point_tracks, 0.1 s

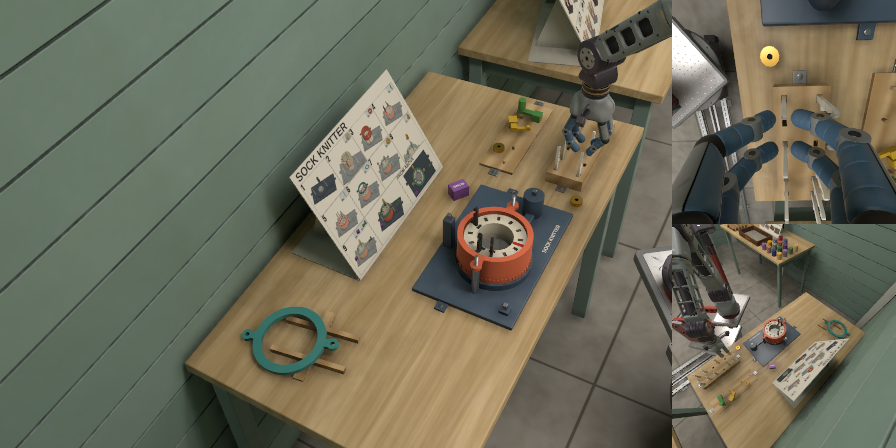R 588 -189 1776, 10 69 72, -85 -32 43, 14, tips 18 -15 146, 18 15 146, -18 14 147, -18 -14 146. Camera 1335, -10 -68 -72
0: (592.0, 101.6, 1.689)
1: (591.8, 144.6, 1.768)
2: (577.6, 140.6, 1.783)
3: (0.018, -0.015, 0.146)
4: (0.018, 0.015, 0.146)
5: (-0.018, 0.014, 0.147)
6: (-0.018, -0.014, 0.146)

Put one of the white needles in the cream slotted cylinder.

0: (590.7, 106.5, 1.700)
1: (590.8, 148.9, 1.779)
2: (576.6, 144.9, 1.794)
4: (0.018, 0.015, 0.147)
